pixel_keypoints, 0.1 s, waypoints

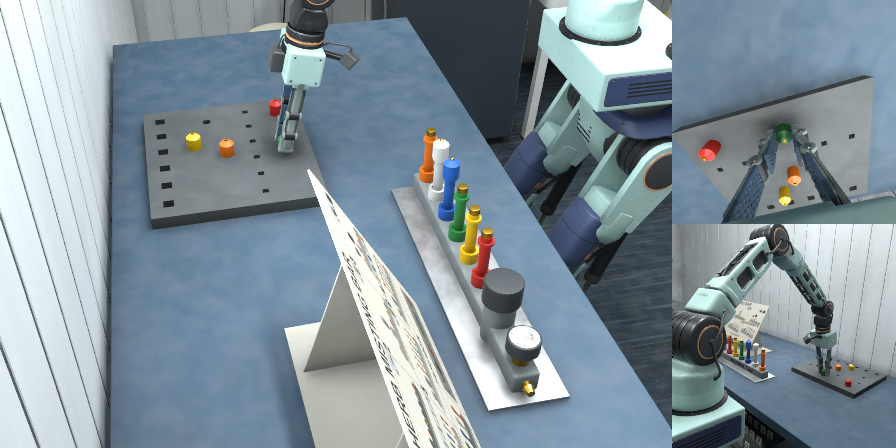R -89 -155 1455, -20 79 57, 21 61 -77, 24. Base. Camera 834, -1 -78 -62

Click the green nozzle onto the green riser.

R463267492449354486451364499 B501500500
